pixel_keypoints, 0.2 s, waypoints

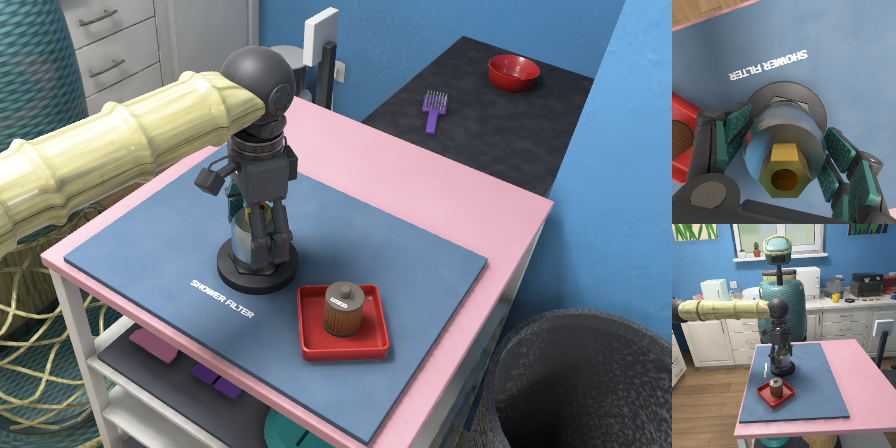R -108 14 875, -8 74 66, -42 -63 65, 82. Camera 1531, 8 -75 -66

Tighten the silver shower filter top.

R421410500437550502406481498
